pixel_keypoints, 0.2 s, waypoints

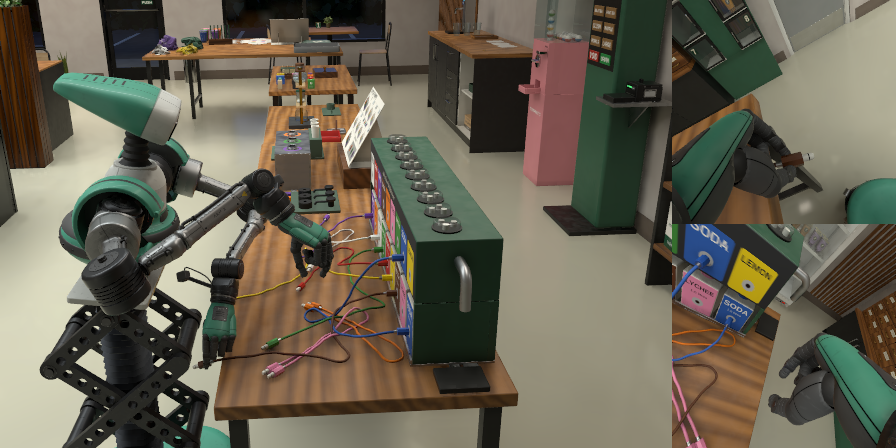R -47 99 1455, 3 93 36, 99 2 -12, 13, tips 15 27 125, 15 67 125, 6 43 74, -10 40 66, -21 39 59. L -301 321 1626, -18 94 30, -9 -32 94, 2, tips 14 -35 124, 16 -59 125, 7 -44 65, -10 -41 57, -21 -40 52. Base. Camera 875, -2 -93 -36

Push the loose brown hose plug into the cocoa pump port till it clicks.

R475489500468568500485569500t500500500i500500500m500500500r500500500l500500500 L379617497372684495372689499t505472487i506527487m500499498r500500500l500500500 B500500500
